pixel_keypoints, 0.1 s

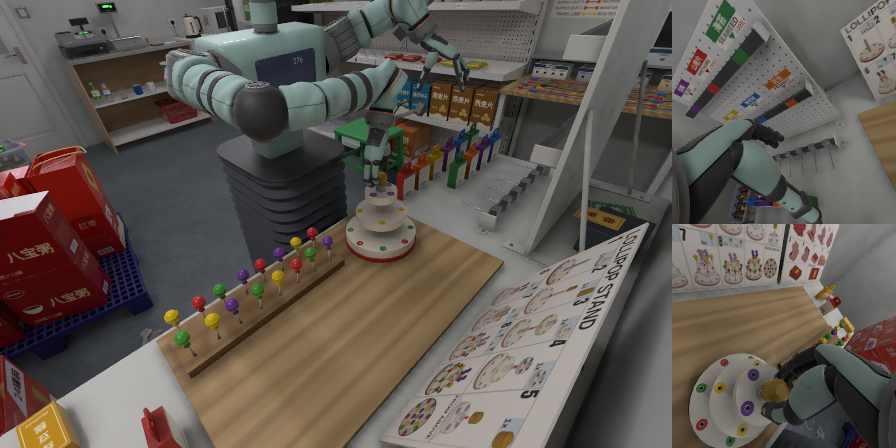R 104 -111 748, 21 62 75, -50 73 -47, 33, tips 13 16 105, 17 62 105, 4 62 105. L 250 -327 763, 7 79 61, -96 -12 26, 81, tips 13 10 103, 18 -89 104, 3 -90 105. Base. Camera 577, -7 -79 -61

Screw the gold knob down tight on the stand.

R537364500548419498539439502t500503500i500497500m500498500 B500500500
